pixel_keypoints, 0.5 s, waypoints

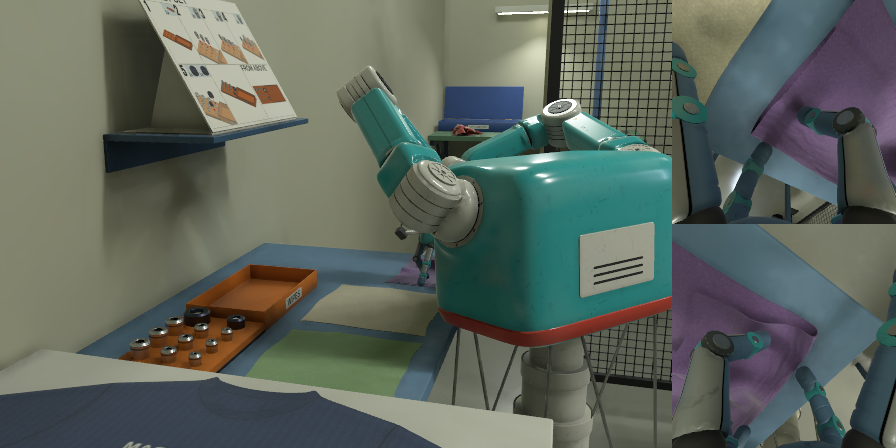R 294 77 1770, 1 98 22, 87 10 -48, 36, tips 0 -25 123, 96 0 109, 0 24 123, -92 0 112. L 230 118 1595, 1 98 21, -87 -9 48, 36, tips 0 25 123, 92 0 112, 0 -25 123, -94 0 110. Base. Camera 488, -1 -98 -22

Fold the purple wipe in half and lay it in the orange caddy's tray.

R614463498601530499624535497t500500500i500500499m500501500r496500496 L598486498584560499610565497t500501500i504500496m500499500r498500498 B500500500
